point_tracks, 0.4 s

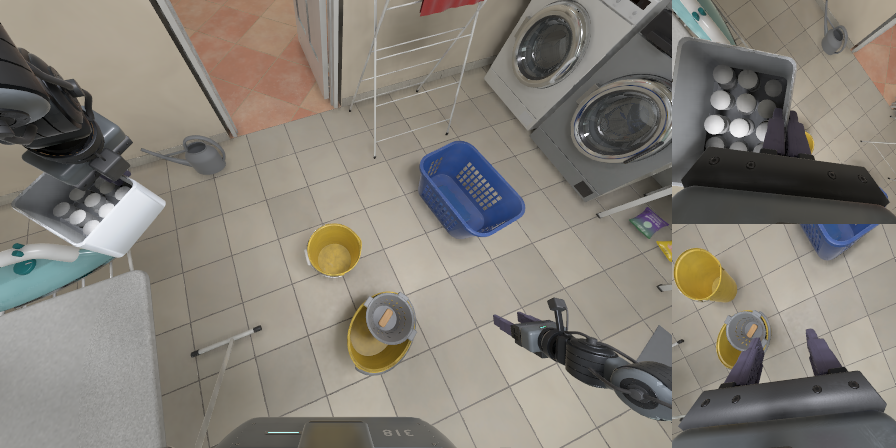R 490 269 681, -4 -1 100, 99 -10 4, 60. L -376 -87 413, -39 14 91, 45 -83 33, 8. Base. Head 0 69. Camera 1478, 0 -36 -93
0: (548.2, 339.3, 0.561)
1: (495.3, 320.2, 0.680)
2: (522.8, 316.9, 0.683)
10: (72.1, 140.3, 0.304)
11: (120.1, 166.1, 0.417)
12: (107.9, 178.5, 0.408)
base: (0.000, 0.000, 0.000)
head: (0.001, 1.201)

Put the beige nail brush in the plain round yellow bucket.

0: (548.6, 340.4, 0.560)
1: (495.5, 321.1, 0.679)
2: (523.1, 317.8, 0.682)
10: (72.4, 141.0, 0.304)
11: (118.5, 168.5, 0.416)
12: (109.5, 177.5, 0.409)
base: (0.018, 0.011, -0.035)
